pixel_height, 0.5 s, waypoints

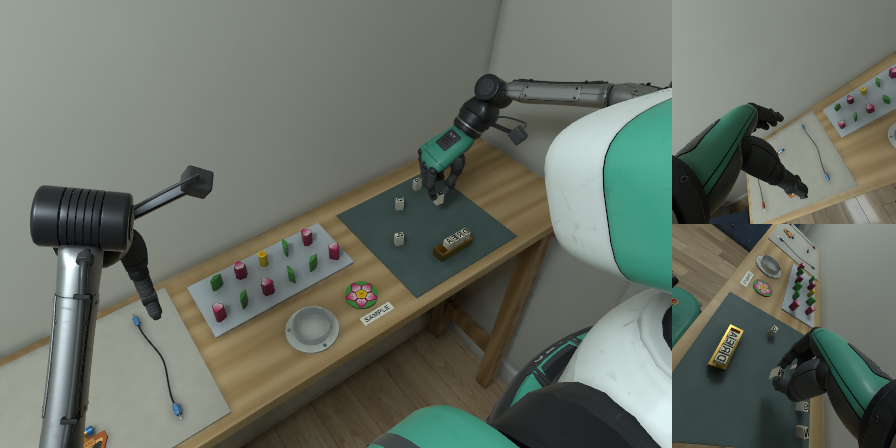R 185 687 754, 1 100 0, -91 1 -41, 4, tips 15 32 124, 16 58 126, 7 44 64, -10 41 57, -21 41 52. L -262 474 381, 0 100 0, 57 0 -82, 96, tips 15 12 123, 21 -106 124, 4 -106 125, -13 -107 122, -28 -104 102. Base. Camera 763, -3 71 70, 100 4 0

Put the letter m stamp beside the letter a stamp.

R443213075500384499496t501513496i502487496m500501499r499501498l500500500 L136277289 B500500500
